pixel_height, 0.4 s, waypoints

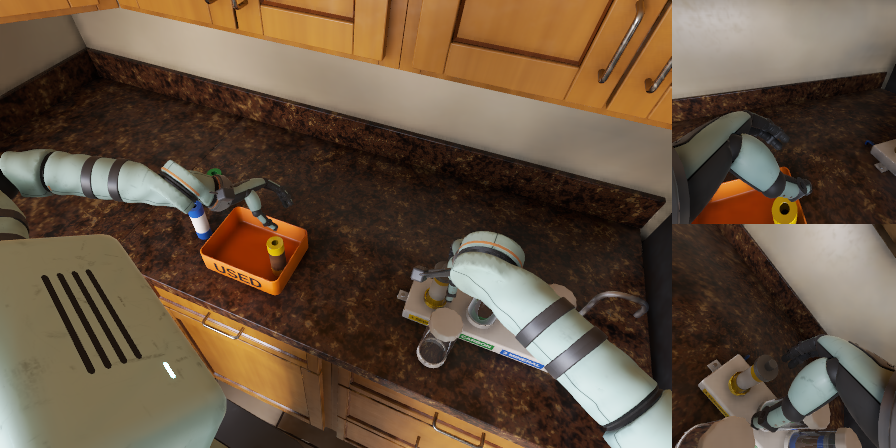R 207 585 370, 0 100 0, 29 0 96, 70, tips 13 -2 104, 18 81 105, 4 81 105. L -107 585 516, 64 74 -22, -32 0 -95, 52, tips 12 -7 104, 18 -72 105, 3 -71 105. Base. Camera 777, 1 77 64, 100 -1 0

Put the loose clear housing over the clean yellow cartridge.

R451311172500487500498t500501500i500499501m500499500 L279213191500500500501t500501500i500499500m500499500 B500500500
